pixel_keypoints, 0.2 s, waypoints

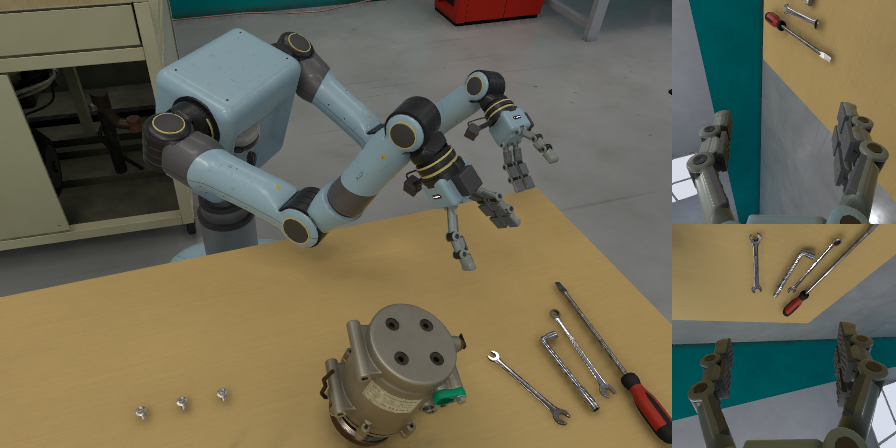R 243 34 872, 56 79 24, 67 -61 43, 91. L 409 -98 1110, 39 86 -34, -19 43 88, 91. Camera 824, 1 -76 -65

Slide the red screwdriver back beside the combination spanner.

done
